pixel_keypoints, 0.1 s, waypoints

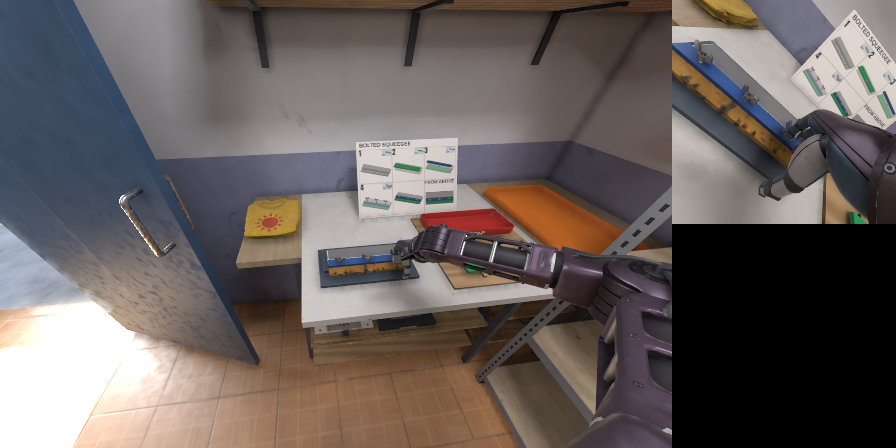R 186 120 647, 0 78 62, -12 -62 78, 43, tips 13 1 105, 13 77 105, 5 37 63, -8 34 56, -18 33 50. Base. Camera 556, 0 -78 -62

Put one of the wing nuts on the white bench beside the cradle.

R575512507570569512563547501t500500500i500500500m500500499r500500500l501499500 B500501500
